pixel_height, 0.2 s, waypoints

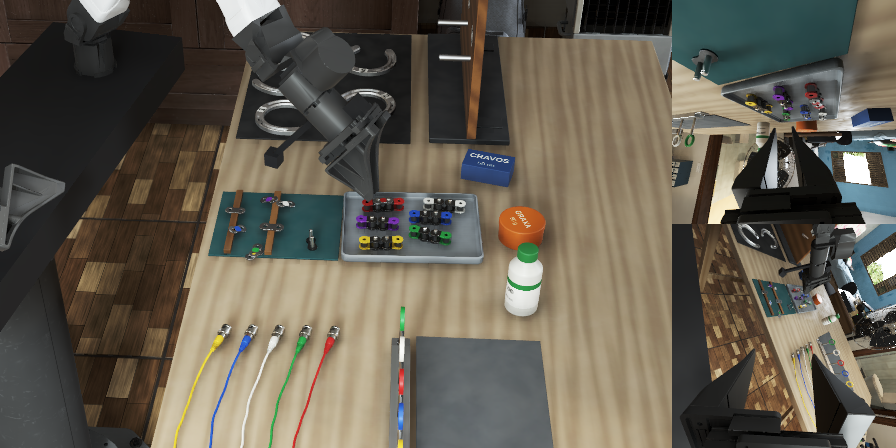R -362 809 1118, 78 52 35, 63 -61 -49, 75. L 47 936 1300, 70 63 -33, 36 9 93, 20. Camera 1004, 0 61 79, 100 0 0

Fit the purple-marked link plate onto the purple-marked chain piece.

R041191195 L333185067500500500501
